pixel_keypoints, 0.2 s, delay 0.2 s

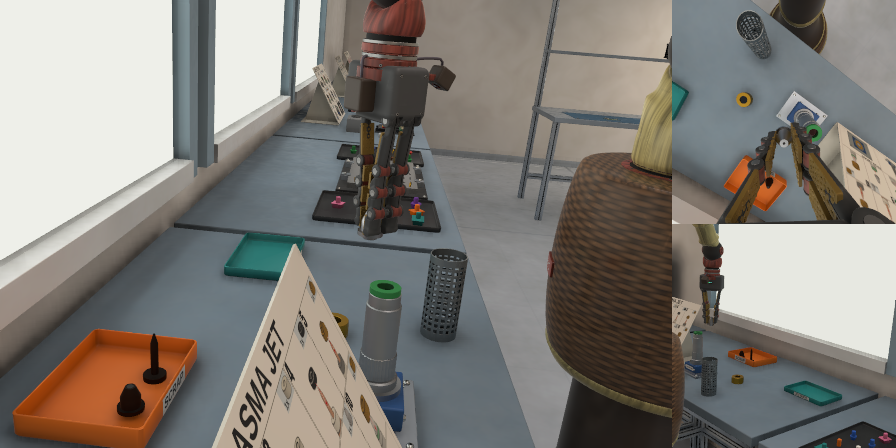R 45 -12 728, -8 94 33, 54 31 -78, 22. Camera 460, 8 -95 -31

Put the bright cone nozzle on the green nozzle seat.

R566377430548527419561534445
